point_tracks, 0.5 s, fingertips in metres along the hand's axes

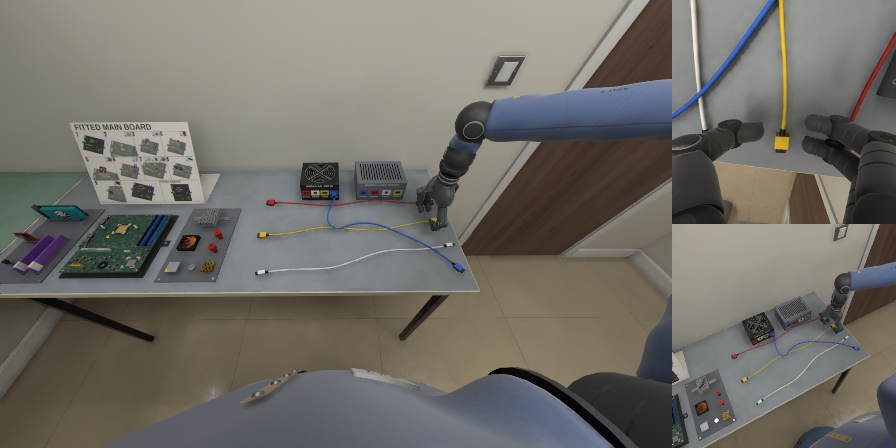R 334 -24 818, 0 62 79, -13 -78 61, 45, tips 0 -35 159, 15 33 160, -15 33 160. Base. Camera 1448, 0 -63 -77
0: (438.6, 192.8, 0.723)
1: (430.0, 223.6, 0.798)
2: (423.2, 209.9, 0.838)
3 thumb: (0.000, -0.035, 0.159)
4 index: (0.015, 0.033, 0.160)
5 middle: (-0.015, 0.033, 0.160)
base: (0.000, 0.000, 0.000)

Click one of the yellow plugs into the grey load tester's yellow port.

0: (438.7, 197.0, 0.744)
1: (429.5, 225.4, 0.822)
2: (424.2, 214.0, 0.856)
3 thumb: (0.000, -0.031, 0.159)
4 index: (0.015, 0.028, 0.160)
5 middle: (-0.015, 0.029, 0.160)
